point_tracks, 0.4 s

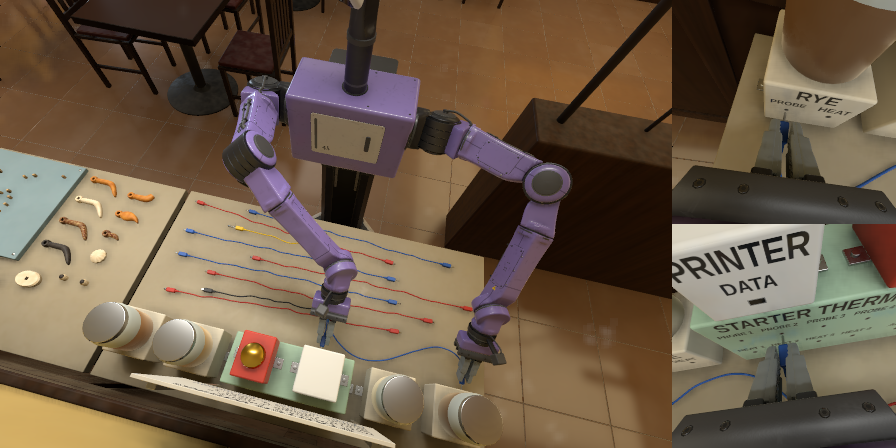R -32 305 831, -20 94 28, -97 -22 6, 12. L 354 418 853, -20 94 29, -97 -22 6, 12. Base. Camera 993, 5 -47 -88
0: (331.7, 297.5, 0.797)
1: (328.9, 337.9, 0.830)
2: (317.3, 335.0, 0.832)
10: (477.8, 338.3, 0.819)
11: (457.6, 372.9, 0.854)
12: (469.2, 375.9, 0.852)
base: (0.000, 0.000, 0.000)

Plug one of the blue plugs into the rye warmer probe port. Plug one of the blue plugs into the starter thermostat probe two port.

0: (330.8, 301.4, 0.793)
1: (325.9, 341.4, 0.826)
2: (318.6, 339.6, 0.827)
10: (477.3, 342.4, 0.814)
11: (459.2, 377.5, 0.849)
12: (466.6, 379.4, 0.848)
